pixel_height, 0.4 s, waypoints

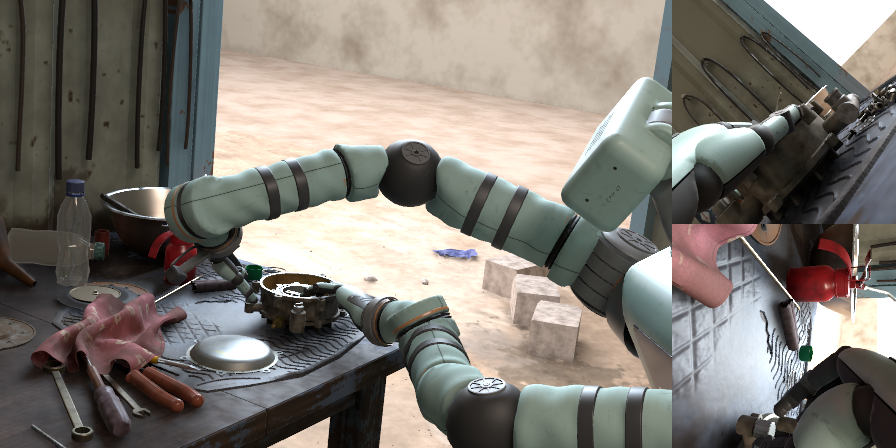R -81 497 1505, 58 79 20, -33 0 95, 11, tips 13 24 104, 12 59 106, 5 36 62. L 37 530 1474, -43 75 51, 49 67 -56, 10, tips 58 -74 73, 26 -95 99, 4 -99 107. Camera 545, 2 25 97, 100 -9 0

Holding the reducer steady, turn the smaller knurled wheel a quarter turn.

R247292047500500500496t501501500i501493499m500500500 L328336004497500498490i499519505m498510503
